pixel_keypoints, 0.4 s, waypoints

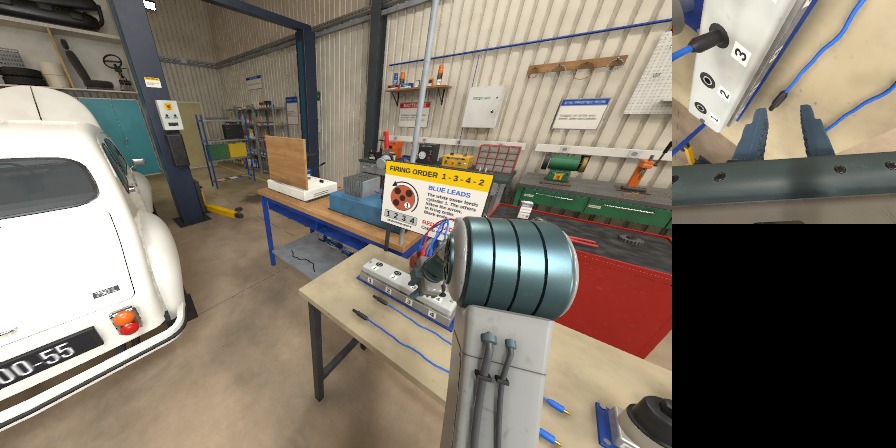R 254 215 738, -17 61 77, -8 77 -63, 31. Base. Camera 655, 0 -90 -43

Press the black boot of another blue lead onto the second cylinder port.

R577576594557583586552602582 B500500500
